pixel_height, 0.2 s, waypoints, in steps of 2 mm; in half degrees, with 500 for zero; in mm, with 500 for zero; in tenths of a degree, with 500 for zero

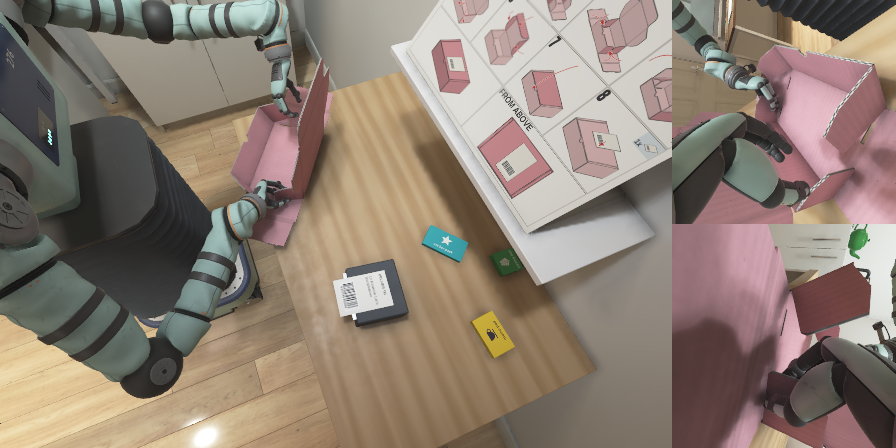R -126 749 392, 70 67 24, -32 0 95, 0, tips 13 27 103, 17 38 103, 4 36 102. L -103 667 613, 47 88 -7, 27 -7 96, 34, tips 12 -16 104, 18 -63 105, 4 -63 105. Base. Camera 1506, 1 92 39, 100 -1 0

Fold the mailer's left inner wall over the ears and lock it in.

R285195378500500500500t499518494i499486492m501494496 L304106416500518504501t500500500i500501500m500500500 B500500500
